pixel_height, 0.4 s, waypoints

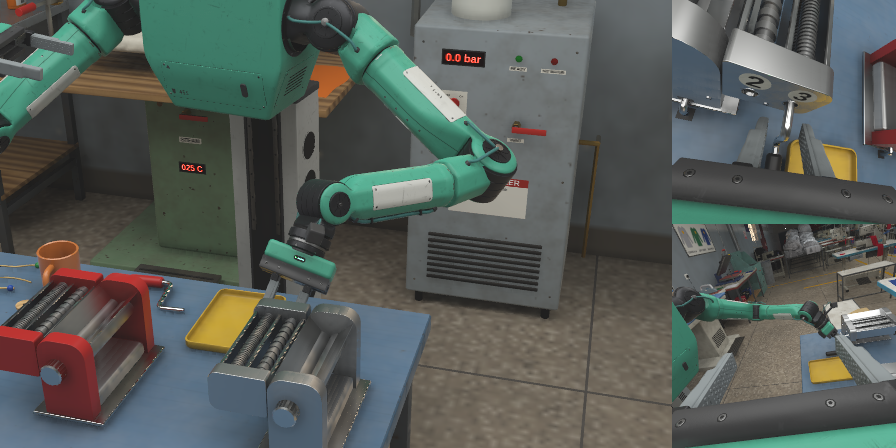R -475 463 1538, 97 17 -17, -18 6 -98, 110. L -97 802 1257, -37 75 -55, -93 -27 26, 35. Camera 872, 0 45 89, 100 0 0

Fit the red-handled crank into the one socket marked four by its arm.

R050059409500500500500 L277315081500500500499
